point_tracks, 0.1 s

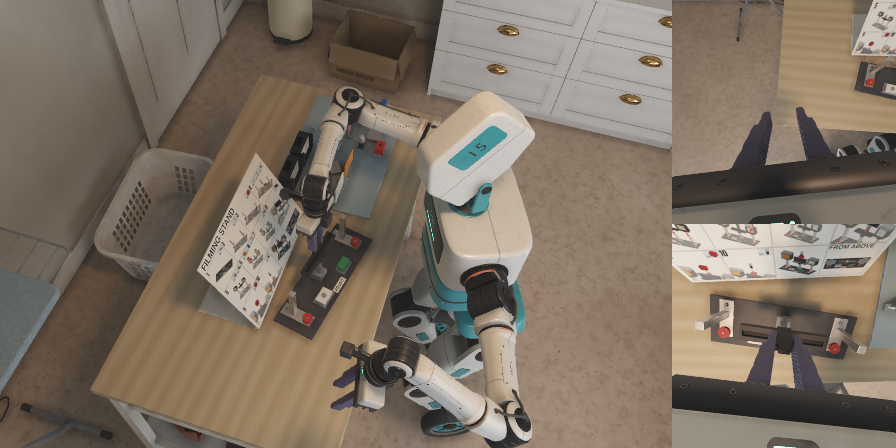R -58 54 1889, -2 56 83, 47 -73 50, 23. L 7 369 1440, -45 47 76, 11 -82 56, 39. Base. Camera 1780, 2 -56 -83
0: (314.2, 217.9, 1.789)
1: (310.7, 247.6, 1.878)
2: (318.1, 236.3, 1.900)
10: (364.8, 377.5, 1.348)
11: (339.5, 380.7, 1.456)
12: (336.7, 406.8, 1.423)
base: (0.000, 0.000, 0.000)

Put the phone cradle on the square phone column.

0: (314.2, 219.0, 1.794)
1: (312.7, 245.6, 1.888)
2: (316.2, 240.1, 1.898)
10: (364.9, 377.4, 1.348)
11: (339.6, 380.6, 1.456)
12: (336.8, 406.7, 1.424)
